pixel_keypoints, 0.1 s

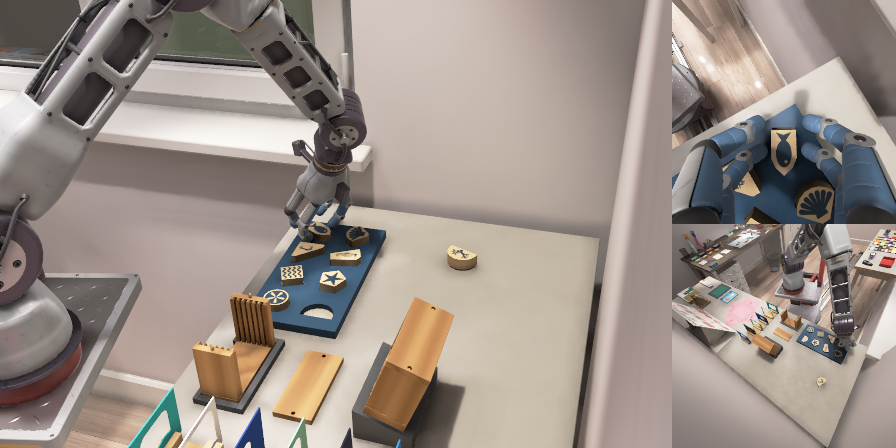R -40 -4 1419, -19 65 74, 74 -40 54, 41, tips 19 -28 147, 18 28 147, -18 28 147, -18 -28 147. Base. Camera 785, -6 -85 -53

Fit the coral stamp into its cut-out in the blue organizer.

R490419495464498494492477496t500500500i500500500m500501500r500499500 B500500500
